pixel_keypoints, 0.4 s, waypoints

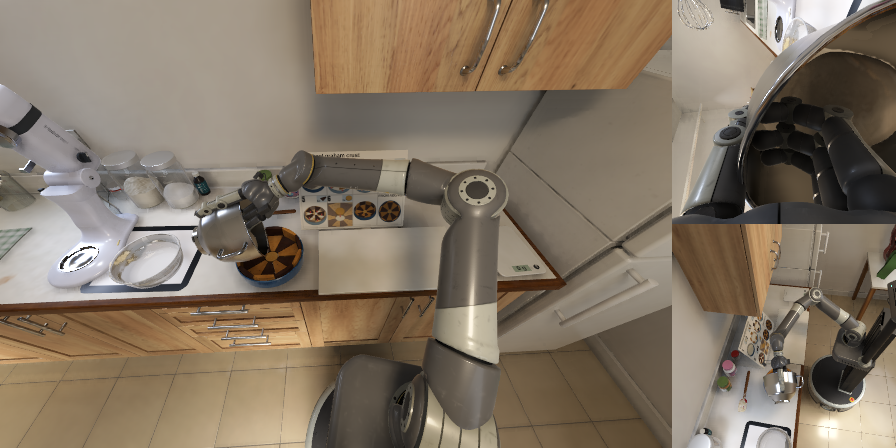R -321 -11 634, -87 48 10, 38 53 76, 5, tips 0 -51 188, 30 -19 136, 0 -23 132, -30 -16 138. Base. Head 11 47. Camera 694, 0 -68 -73

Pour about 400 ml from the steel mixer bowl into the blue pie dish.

R431460514390483497393488487t500514501i500494494m500497497r500494495 B500500500 E500500
